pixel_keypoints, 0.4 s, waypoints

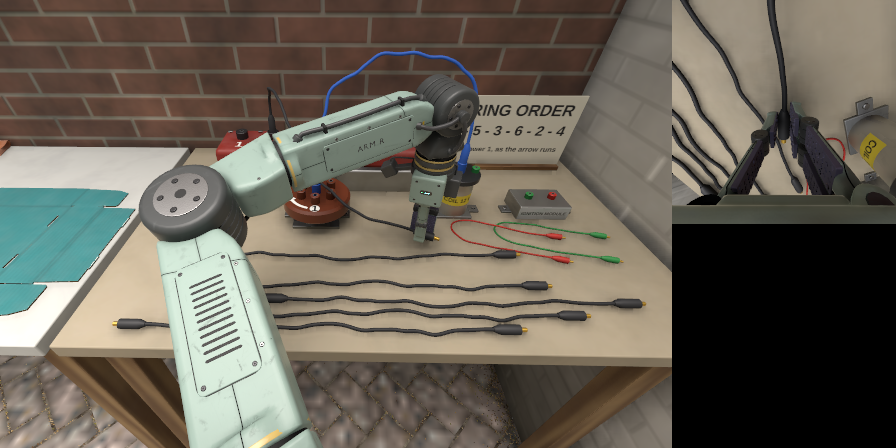R 164 11 632, 4 72 69, 38 -65 66, 14. Base. Camera 1308, 0 -76 -65

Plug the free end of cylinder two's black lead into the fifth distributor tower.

R595418385566470464571459439 B500500500
